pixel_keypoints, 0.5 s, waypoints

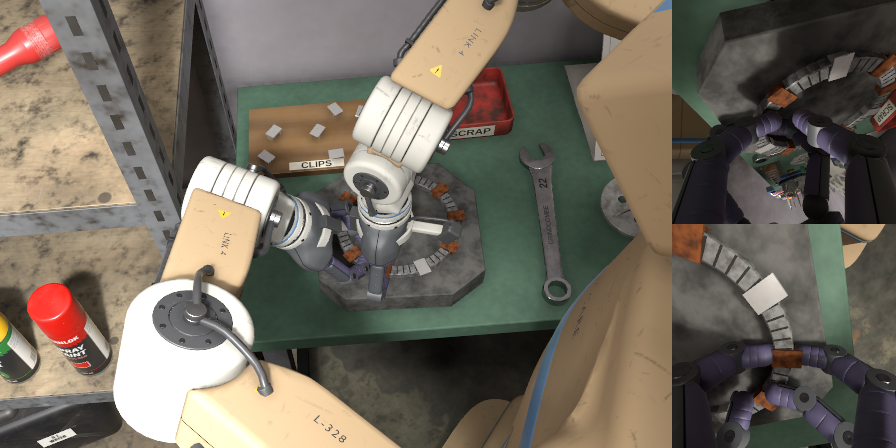R 64 65 987, 6 55 84, -26 82 -51, 12, tips 0 -14 129, 0 14 131. L 35 33 977, 57 22 79, -5 -95 31, 8, tips 0 15 146, 0 -10 144. Base. Camera 896, -6 -55 -83

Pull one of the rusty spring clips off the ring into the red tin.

R548485481549554480545573486t500516491i500476483 L471515509526523510527567506t500500500i500488506 B500500500
